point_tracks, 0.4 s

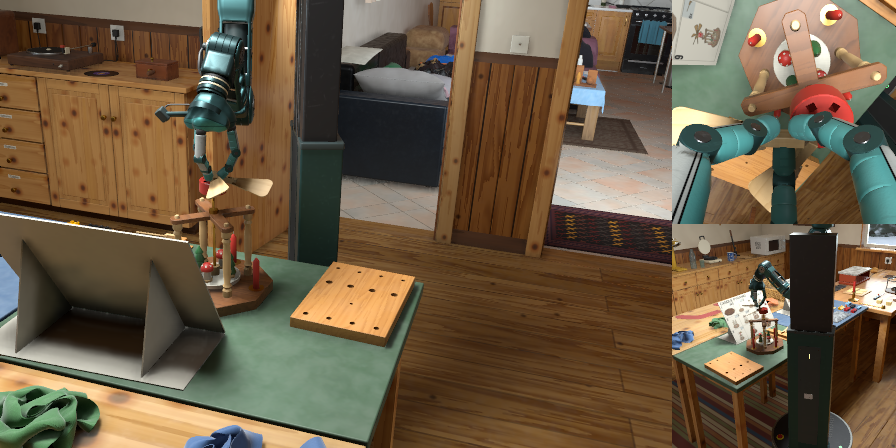R -250 -104 1354, -4 93 37, 30 -35 89, 11, tips 0 -13 152, 11 7 152, -14 8 152. Base. Camera 1502, 5 -92 -38
0: (209.3, 112.7, 1.309)
1: (207.4, 173.6, 1.340)
2: (214.6, 169.3, 1.368)
3: (0.000, -0.013, 0.152)
4: (0.011, 0.007, 0.152)
5: (-0.014, 0.008, 0.152)
base: (0.000, 0.000, 0.000)

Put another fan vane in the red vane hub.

0: (209.4, 114.1, 1.310)
1: (208.9, 174.1, 1.347)
2: (213.5, 171.3, 1.364)
3: (0.000, -0.011, 0.151)
4: (0.009, 0.008, 0.151)
5: (-0.008, 0.004, 0.149)
